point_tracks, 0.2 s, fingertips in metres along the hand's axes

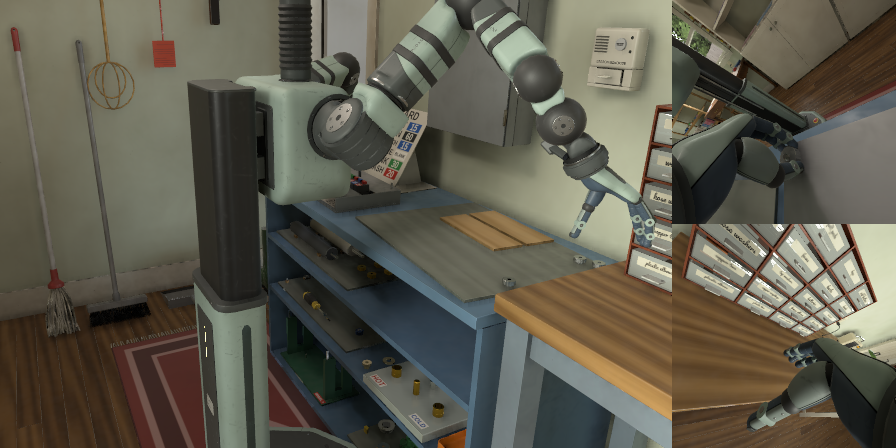R 429 17 916, -1 94 33, 98 7 -18, 81, tips 13 -10 103, 18 89 104, 3 90 105, -11 90 102. L 5 -101 1779, -1 95 33, 58 -26 77, 16, tips 13 -22 104, 22 -48 105, 5 -54 106, -9 -36 47. Base. Camera 566, 1 -94 -33
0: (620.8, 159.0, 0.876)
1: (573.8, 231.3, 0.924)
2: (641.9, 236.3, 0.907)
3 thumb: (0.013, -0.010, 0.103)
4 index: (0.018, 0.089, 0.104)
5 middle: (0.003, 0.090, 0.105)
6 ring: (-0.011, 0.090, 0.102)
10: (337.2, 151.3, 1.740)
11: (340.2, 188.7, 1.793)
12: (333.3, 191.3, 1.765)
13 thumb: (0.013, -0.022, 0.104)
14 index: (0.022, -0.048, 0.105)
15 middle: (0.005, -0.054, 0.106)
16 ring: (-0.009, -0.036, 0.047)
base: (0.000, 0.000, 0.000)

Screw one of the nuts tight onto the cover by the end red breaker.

0: (621.2, 159.2, 0.876)
1: (574.0, 231.4, 0.924)
2: (642.0, 236.5, 0.907)
10: (338.5, 151.3, 1.737)
11: (340.6, 189.3, 1.784)
12: (336.2, 190.9, 1.768)
13 thumb: (0.011, -0.054, 0.090)
14 index: (0.017, -0.034, 0.099)
15 middle: (0.004, -0.033, 0.095)
16 ring: (-0.008, -0.036, 0.047)
